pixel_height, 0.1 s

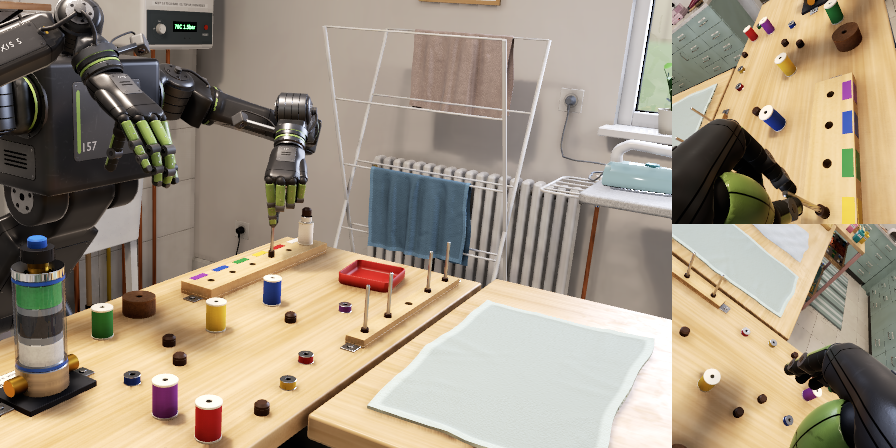R -266 235 1091, 0 100 0, 85 0 -53, 96, tips 15 -12 123, 21 106 124, 4 106 125, -13 107 122, -28 104 102. L -92 379 1398, -2 100 -4, 2 4 100, 0, tips 15 -39 125, 16 -55 126, 6 -44 67, -10 -41 59, -22 -40 53. Base. Camera 476, 2 26 96, 100 -6 0

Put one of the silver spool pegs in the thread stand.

R139169241500500500500 L273219094500500500500t501493498i501506498m500500500r500500500l501500501 B500500500
